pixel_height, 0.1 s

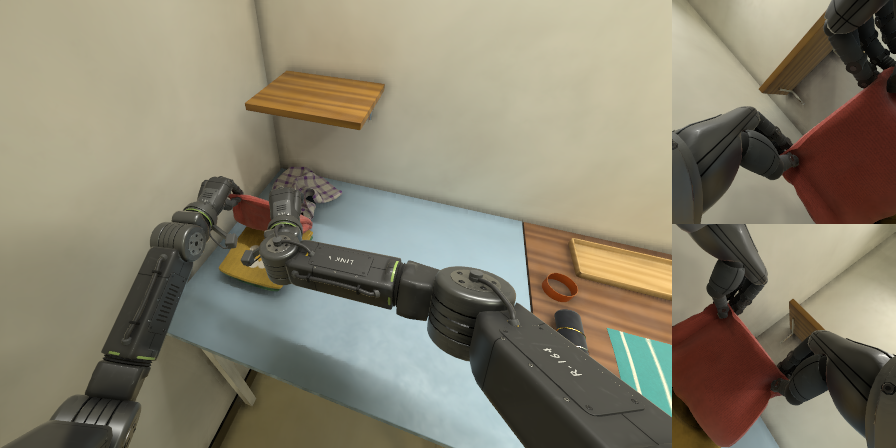R -112 461 506, 5 68 73, -20 -71 67, 1, tips 12 28 103, 18 41 105, 4 42 107, -11 39 103, -24 40 91. L -231 461 543, 15 68 72, -13 73 -67, 1, tips 14 -28 104, 18 -42 105, 3 -41 107, -10 -39 103, -23 -40 92. Base. Camera 646, 0 72 69, 100 0 0

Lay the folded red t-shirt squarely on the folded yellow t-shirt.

R285208179499500500499t506536479i496476486m501485491r500500500l500501500 L236197179499500501499t504462478i496524486m502514491r500500500l500499500 B500500500
